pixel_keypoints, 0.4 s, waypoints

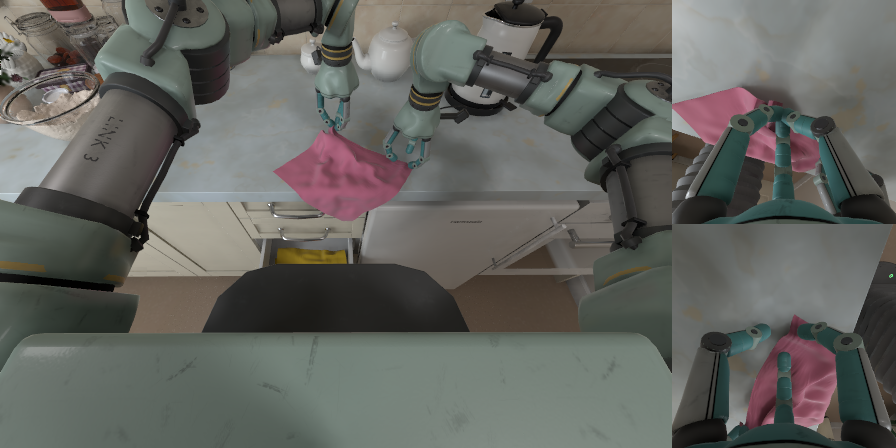R 173 -169 614, 2 47 88, -50 77 -40, 36, tips 0 -26 146, 22 13 147, -23 13 147. L 2 -253 621, 0 50 87, 51 -75 43, 0, tips 0 3 147, 7 -3 147, -6 -5 146. Base. Head 0 60. Camera 1385, 0 -50 -87

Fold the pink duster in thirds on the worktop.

R579347527570395519563415525t500500500i500500500m499500500 L500276499507336517492361481t500467473i460522459m538524460 B500500500
